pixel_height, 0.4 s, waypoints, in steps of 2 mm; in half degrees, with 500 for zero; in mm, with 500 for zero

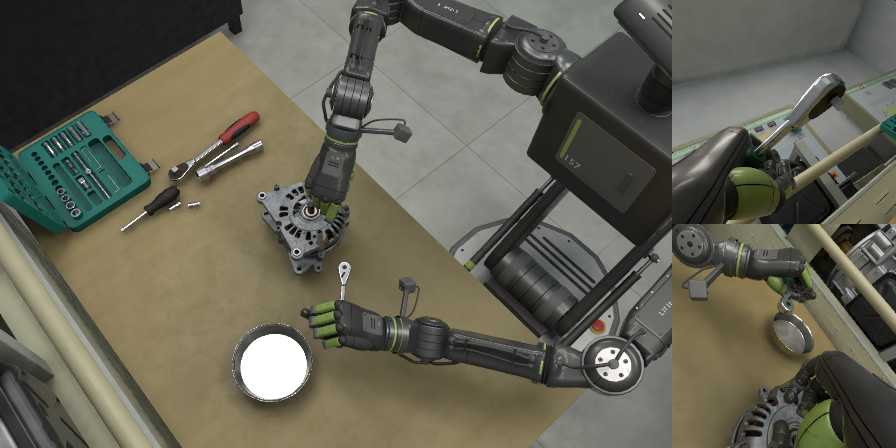R -6 1061 607, -1 100 -1, -36 -1 -93, 9, tips 18 30 106, 18 64 108, 7 44 73, -10 40 65, -21 39 59. L -65 1055 372, -94 34 -4, 34 94 -7, 0, tips 26 -67 106, 21 -44 62, 5 -40 64, -10 -36 59, -18 -33 50. Camera 1968, -1 88 47, 100 1 0

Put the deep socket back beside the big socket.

R327216456499576499502t500499501i499501500m500500501r500500500l500500500 L302323457500500500500t501483485i499505500m500500499r499498498l502497499
